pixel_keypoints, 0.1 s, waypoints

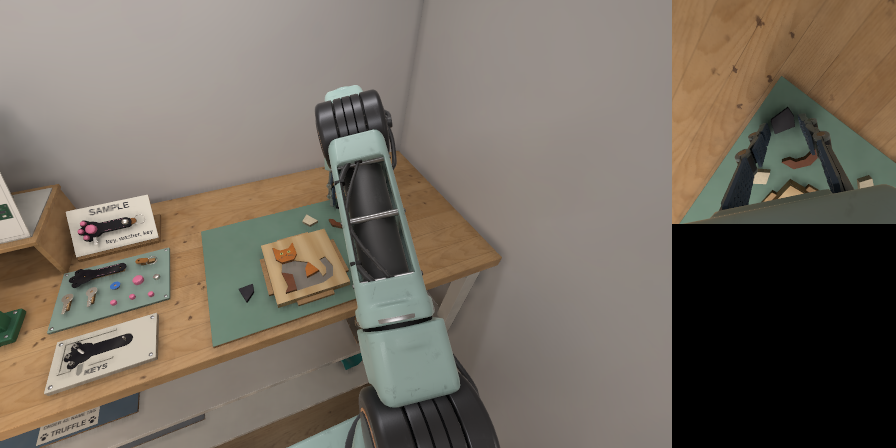R 21 -69 947, -1 71 71, 95 22 -21, 51. Base. Camera 654, 0 -71 -71

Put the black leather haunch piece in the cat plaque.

R507416499495461499517468499 B501499500
